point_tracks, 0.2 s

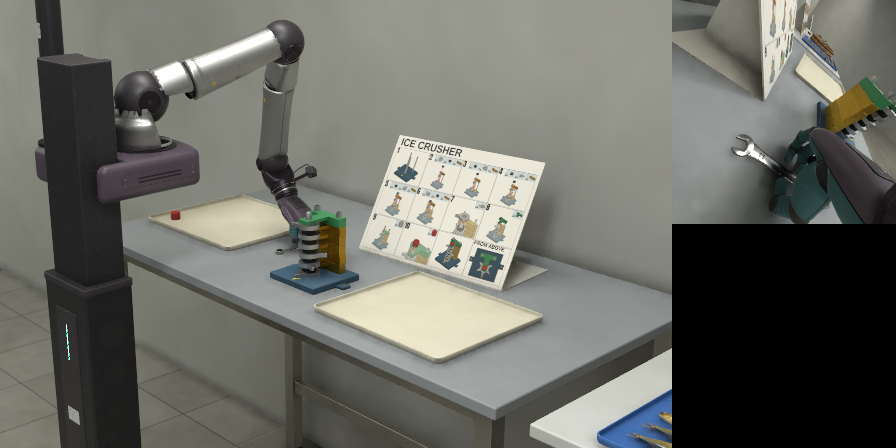R -74 63 2541, 1 96 29, 63 22 -75, 13, tips 18 27 106, 18 67 107, 7 43 74, -10 40 66, -21 39 59. Base. Camera 813, 0 -95 -30
0: (304.1, 201.9, 2.507)
1: (300.9, 247.1, 2.554)
2: (309.1, 250.2, 2.529)
3: (0.018, 0.027, 0.106)
4: (0.018, 0.067, 0.107)
5: (0.007, 0.043, 0.074)
6: (-0.010, 0.040, 0.066)
7: (-0.021, 0.039, 0.059)
base: (0.000, 0.000, 0.000)

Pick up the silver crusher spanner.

0: (304.2, 202.8, 2.508)
1: (301.0, 247.9, 2.555)
2: (309.2, 251.1, 2.530)
3: (0.018, 0.028, 0.106)
4: (0.017, 0.067, 0.108)
5: (0.007, 0.044, 0.074)
6: (-0.010, 0.040, 0.065)
